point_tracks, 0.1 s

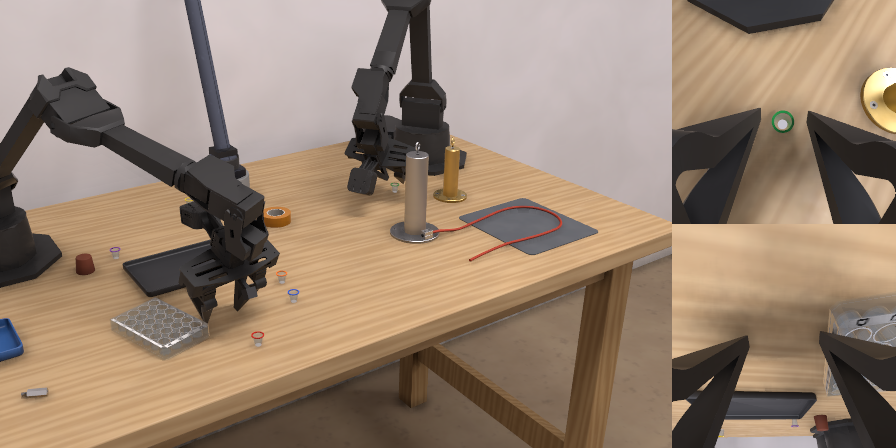R -173 128 1194, -26 73 64, -73 28 -62, 55. L 121 -94 1653, 30 51 81, 87 20 -45, 36. Camera 1432, -1 -91 -41
0: (233.6, 251.6, 1.117)
1: (239.8, 299.5, 1.217)
2: (198.7, 316.9, 1.170)
10: (378.1, 144.0, 1.556)
11: (405.3, 180.3, 1.640)
12: (381.0, 175.6, 1.665)

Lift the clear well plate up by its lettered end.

0: (228.0, 250.8, 1.108)
1: (235.0, 298.9, 1.207)
2: (193.1, 316.4, 1.161)
10: (378.3, 144.7, 1.557)
11: (405.5, 180.9, 1.641)
12: (381.1, 176.2, 1.666)
